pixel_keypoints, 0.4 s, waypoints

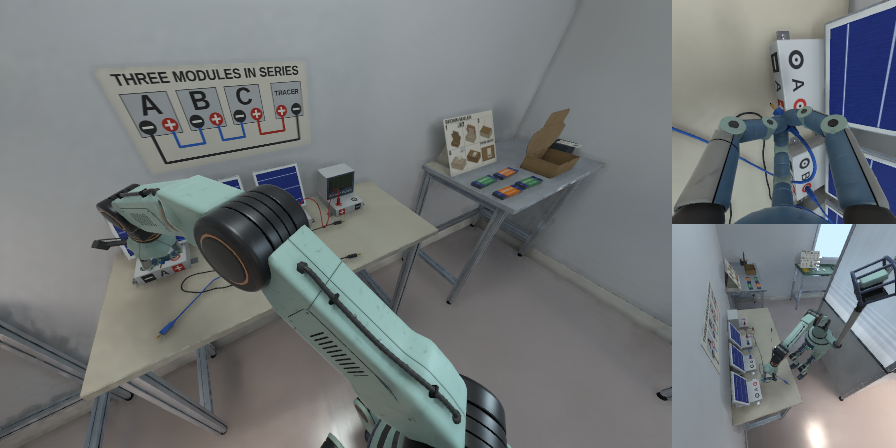R -494 94 636, -37 50 78, 14 -80 58, 1, tips 0 -5 139, 10 2 143, -10 2 143. Base. Camera 1443, 0 -77 -63

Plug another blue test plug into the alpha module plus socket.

R307523510327544539329524533t500513491i471487476m529487476
